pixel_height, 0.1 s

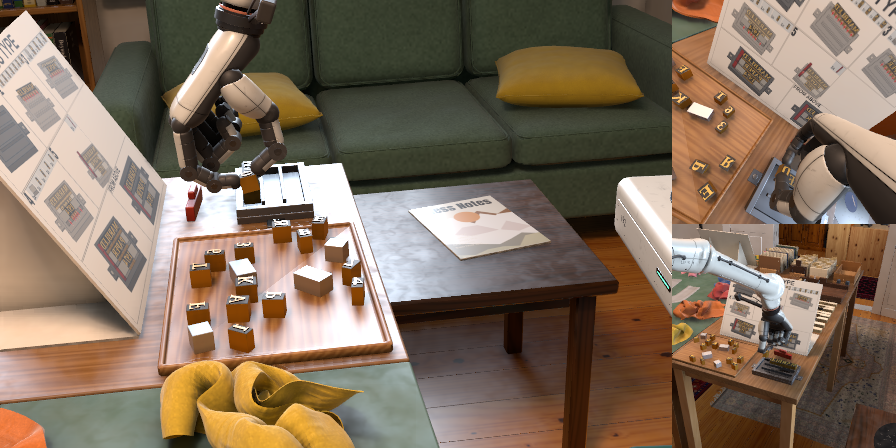R -134 423 1109, 36 93 2, -93 36 -10, 6, tips 25 47 155, 25 85 157, 9 64 89, -15 61 80, -31 60 72. Camera 474, -2 40 91, 100 5 0

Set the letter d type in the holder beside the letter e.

R248180052500499500494t501508497i501492496m500499500r500501500l501500500
